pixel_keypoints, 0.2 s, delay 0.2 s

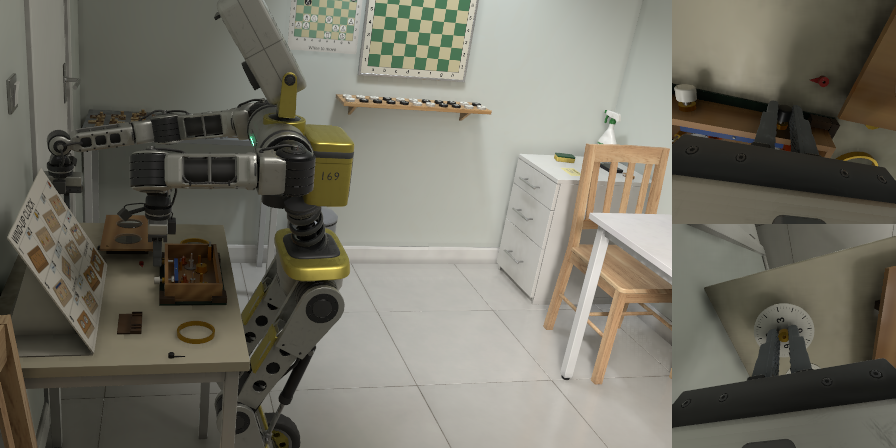R -770 -27 2023, -10 92 37, 97 1 24, 13. L -463 92 1862, -11 92 37, -22 -38 90, 16. Base. Camera 854, 11 -92 -37

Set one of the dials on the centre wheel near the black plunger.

R226424500223484501232484499 L322488500322546503322557498 B500500500
